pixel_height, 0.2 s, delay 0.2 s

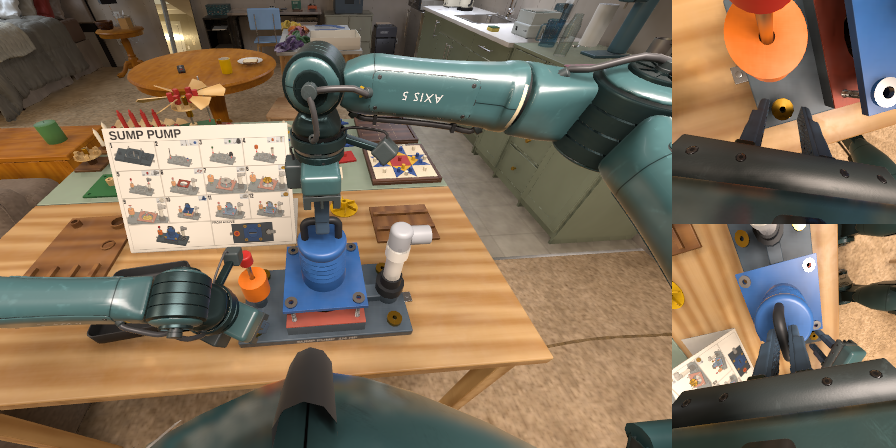R -22 302 314, -1 100 -1, 8 -1 -100, 12. L -155 487 236, 14 94 31, 92 0 -39, 36. Base. Camera 547, 0 70 72, 100 0 0

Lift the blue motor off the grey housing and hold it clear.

R319194262501500501488 L252322059500500500500 B500500500
